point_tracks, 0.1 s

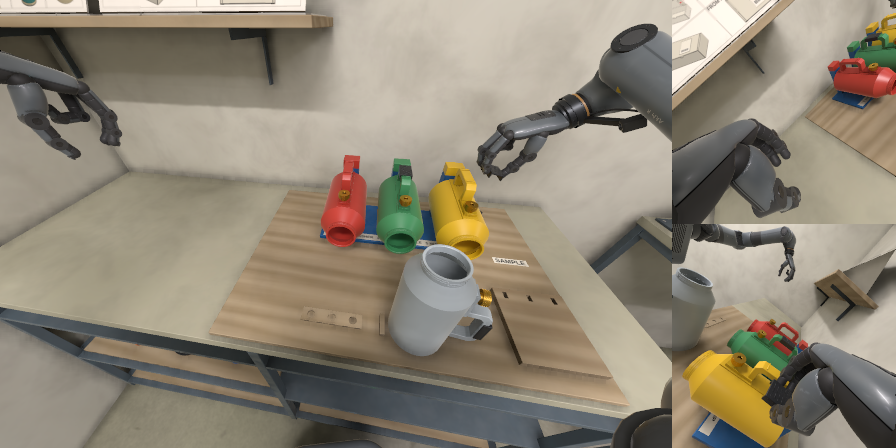R 367 -126 524, -19 72 67, -96 -28 2, 24, tips 17 27 123, 25 67 124, 6 67 124, -14 42 56. L -405 -134 378, 0 75 66, -34 62 -71, 39, tips 17 -19 123, 26 -74 124, 6 -75 124, -13 -40 67. Base. Head -5 41. Camera 487, 0 -75 -66
0: (536.0, 113.6, 0.444)
1: (504.5, 170.6, 0.524)
2: (485.7, 165.4, 0.525)
3: (0.017, 0.027, 0.123)
4: (0.025, 0.067, 0.124)
5: (0.006, 0.067, 0.124)
6: (-0.014, 0.042, 0.056)
10: (24.0, 51.0, 0.299)
11: (68.3, 148.7, 0.357)
12: (107.9, 135.5, 0.399)
13: (0.017, -0.019, 0.123)
14: (0.026, -0.074, 0.124)
15: (0.006, -0.075, 0.124)
16: (-0.013, -0.040, 0.067)
base: (0.000, 0.000, 0.000)
head: (-0.086, 0.721)

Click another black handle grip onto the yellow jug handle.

0: (526.7, 103.6, 0.433)
1: (489.6, 161.9, 0.514)
2: (477.6, 158.0, 0.512)
3: (0.018, 0.041, 0.120)
4: (0.024, 0.061, 0.123)
5: (0.006, 0.059, 0.122)
6: (-0.013, 0.042, 0.056)
10: (24.3, 51.0, 0.299)
11: (68.5, 148.7, 0.357)
12: (108.1, 135.4, 0.399)
13: (0.016, -0.019, 0.123)
15: (0.006, -0.074, 0.124)
16: (-0.013, -0.040, 0.066)
head: (-0.085, 0.721)
